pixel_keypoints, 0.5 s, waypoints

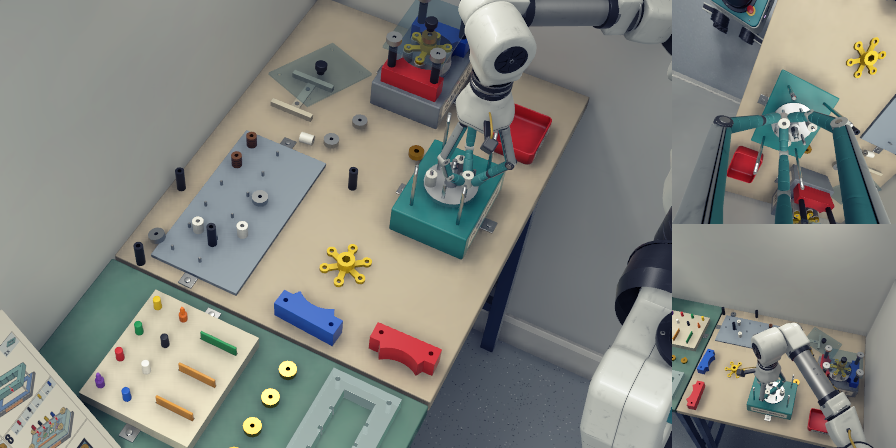R 205 -74 1736, -6 59 81, -85 -45 27, 12, tips 0 -12 198, 10 6 199, -11 6 199. Base. Camera 1439, 4 -60 -80

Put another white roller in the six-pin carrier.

R643356503635436504624427502t500513496i483493493m519490492
